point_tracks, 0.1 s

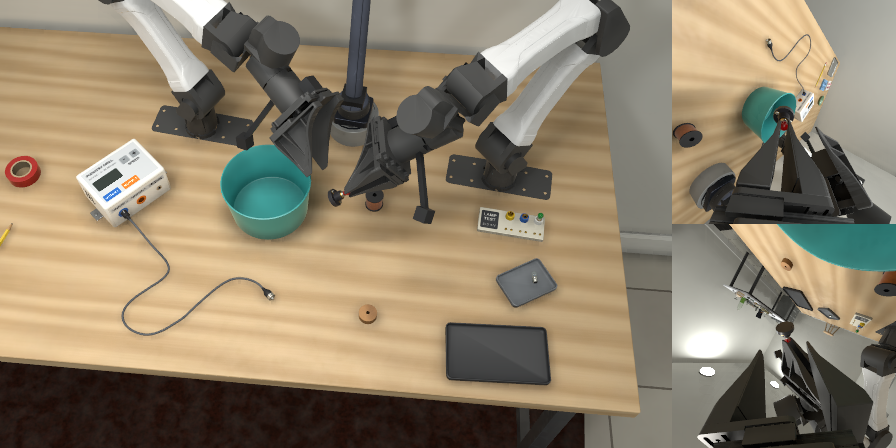R -37 -95 1220, 61 79 -5, 41 -26 88, 56. L 27 -55 1204, -80 34 49, -59 -40 -70, 9. Camera 1188, -1 -52 -86
0: (268.4, 107.5, 1.226)
1: (302.1, 169.5, 1.187)
2: (322.3, 160.8, 1.254)
10: (415.1, 161.0, 1.146)
11: (346.3, 185.2, 1.194)
12: (356.8, 193.0, 1.215)

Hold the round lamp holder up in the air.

0: (268.4, 107.5, 1.226)
1: (302.1, 169.5, 1.187)
2: (322.3, 160.8, 1.253)
10: (414.6, 160.7, 1.145)
11: (346.2, 185.2, 1.194)
12: (355.5, 192.2, 1.212)
